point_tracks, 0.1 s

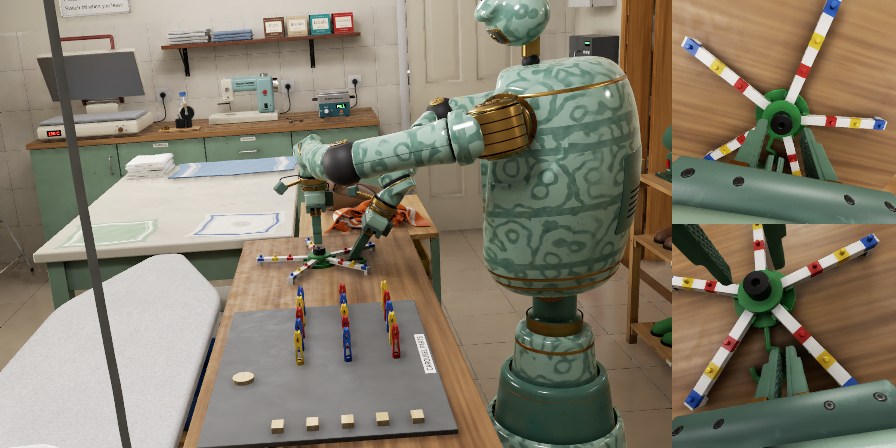R 48 73 1903, -49 84 23, 1 -26 96, 7. L -46 31 1883, 6 97 25, -6 -25 97, 42. Base. Camera 598, -7 -96 -27
0: (378.2, 211.8, 1.875)
1: (354.1, 253.8, 1.890)
2: (354.0, 250.5, 1.916)
10: (313.1, 188.1, 1.852)
11: (316.0, 232.2, 1.913)
12: (316.8, 238.8, 1.853)
base: (0.000, 0.000, 0.000)

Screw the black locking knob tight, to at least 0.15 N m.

0: (378.2, 212.0, 1.876)
1: (354.1, 253.9, 1.891)
2: (353.9, 250.7, 1.917)
10: (311.7, 186.9, 1.860)
11: (310.4, 231.2, 1.918)
12: (319.8, 236.8, 1.864)
